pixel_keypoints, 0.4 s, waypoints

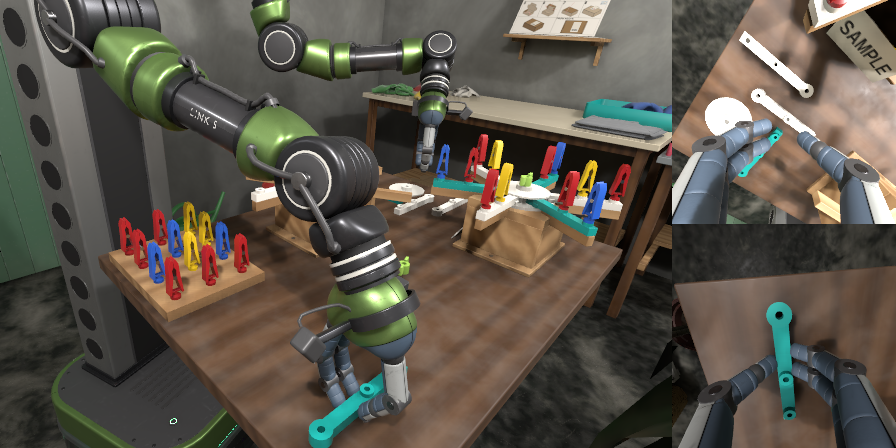R 21 182 434, -10 88 46, -71 -38 59, 12, tips 0 -15 145, 12 14 147, -12 14 147. L 201 -141 942, -5 91 42, -18 41 -90, 27, tips 0 23 146, 12 -22 147, -12 -22 147. Base. Camera 354, 5 -91 -42

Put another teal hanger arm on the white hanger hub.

R538489551530643554516629536t500510495i500491497m500491497 L595326500587412497587401503t500500500i500500500m500500500 B500500500
